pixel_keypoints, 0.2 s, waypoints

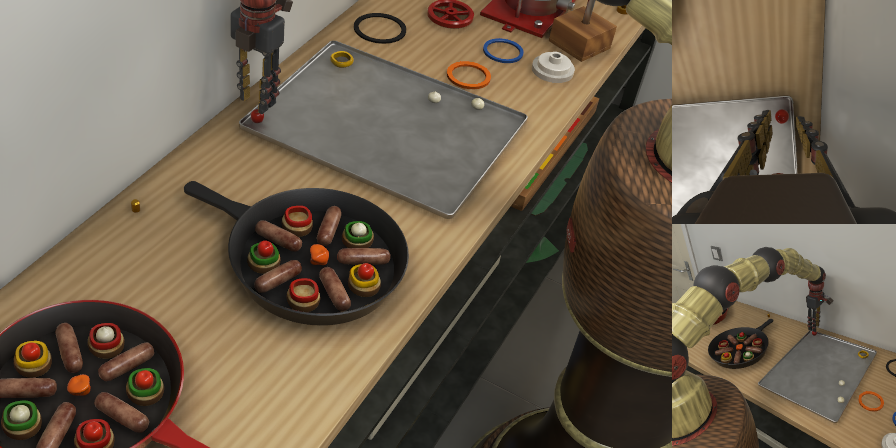R -155 -251 1944, -7 73 68, -84 -41 36, 40. Base. Camera 1226, 7 -73 -68

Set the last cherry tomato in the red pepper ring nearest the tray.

R421228499 B500500500
